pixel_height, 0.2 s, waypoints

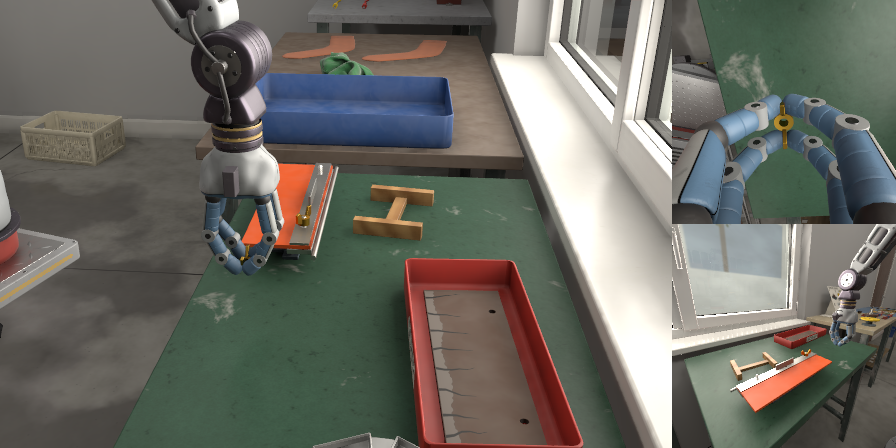R -115 445 870, 1 100 0, 99 -1 -12, 0, tips 18 -8 146, 18 6 146, -18 8 147, -18 -7 146. Base. Camera 532, 0 42 91, 100 0 0

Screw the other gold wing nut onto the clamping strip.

R252229106500493500500t500512494i500482491m500480490r500520489 B500500500
